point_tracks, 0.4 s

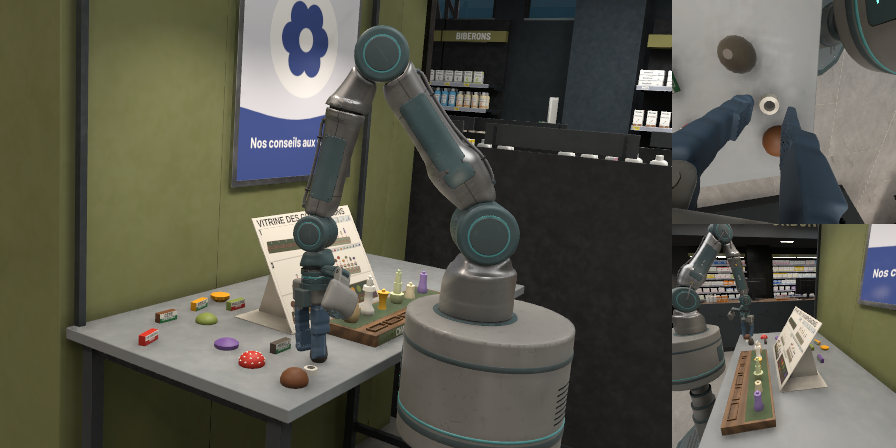R -39 265 1470, 1 100 8, 59 6 -80, 39. Base. Camera 569, 7 -98 -17
0: (315.6, 293.3, 1.460)
1: (308.4, 347.6, 1.493)
2: (324.5, 353.4, 1.446)
base: (0.000, 0.000, 0.000)

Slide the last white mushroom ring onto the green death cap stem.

0: (315.0, 297.1, 1.461)
1: (307.5, 351.4, 1.494)
2: (323.5, 357.2, 1.446)
